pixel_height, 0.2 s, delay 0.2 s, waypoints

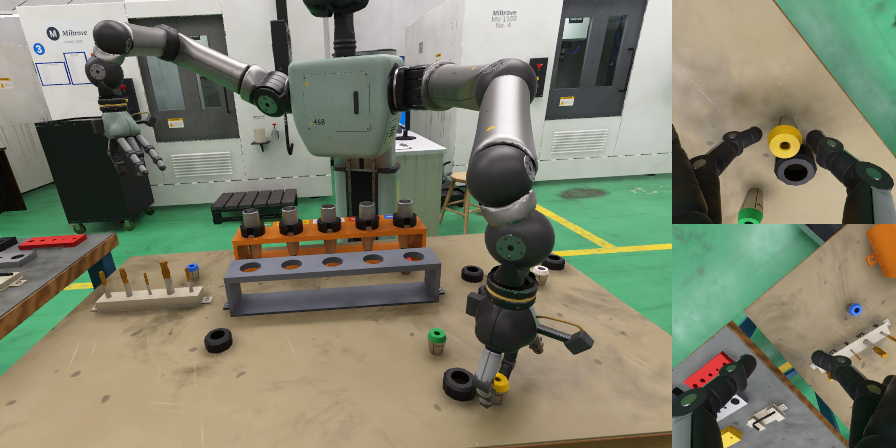R -539 182 911, 0 100 -1, 87 -1 -50, 54, tips 0 -37 144, 23 102 129, 0 35 146, -23 101 131. L 215 419 405, 0 100 0, -70 0 -71, 43, tips 0 31 145, 23 -103 129, 0 -29 146, -23 -103 129. Base. Camera 450, -2 36 93, 100 5 0

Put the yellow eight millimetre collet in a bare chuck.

R129170268501499499502t500500500i500500500m500501500r500502498 L495382031500500499494t500496500i500500500m500504500r500500500 B500500500
